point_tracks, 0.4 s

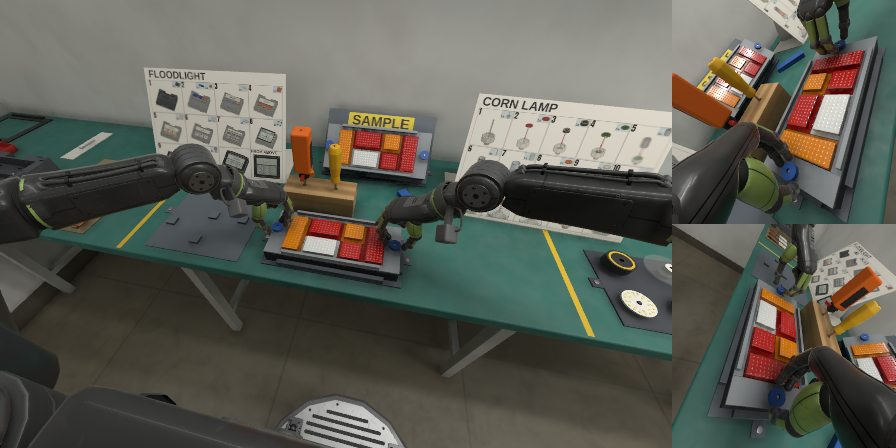R 133 40 573, 1 67 75, -85 -39 36, 27, tips 15 26 125, 24 68 125, 6 68 125, -10 40 65, -22 40 57. L -142 1 605, -1 67 74, -77 47 -43, 27, tips 15 -26 124, 24 -68 125, 6 -67 125, -10 -42 56, -22 -42 51. Base. Head 12 48. Camera 512, 0 -67 -75
0: (405.2, 201.5, 0.483)
1: (404.8, 245.3, 0.564)
2: (385.0, 236.4, 0.581)
3: (0.015, 0.026, 0.125)
4: (0.024, 0.068, 0.125)
5: (0.006, 0.068, 0.125)
6: (-0.010, 0.040, 0.065)
7: (-0.022, 0.040, 0.057)
10: (264.9, 183.3, 0.517)
11: (266.1, 228.1, 0.595)
12: (283.4, 218.9, 0.615)
13: (0.015, -0.026, 0.124)
14: (0.024, -0.068, 0.125)
15: (0.006, -0.067, 0.125)
16: (-0.010, -0.042, 0.056)
17: (-0.022, -0.042, 0.051)
base: (0.000, 0.000, 0.000)
head: (0.210, 0.839)

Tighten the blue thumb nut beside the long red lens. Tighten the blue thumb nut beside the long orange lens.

0: (405.3, 201.6, 0.483)
1: (405.1, 240.6, 0.572)
2: (384.0, 241.1, 0.572)
6: (-0.010, 0.040, 0.066)
7: (-0.021, 0.039, 0.060)
10: (265.3, 183.3, 0.517)
11: (270.6, 230.7, 0.590)
12: (279.3, 216.8, 0.621)
13: (0.016, -0.026, 0.124)
14: (0.024, -0.068, 0.126)
16: (-0.011, -0.043, 0.056)
17: (-0.021, -0.041, 0.052)
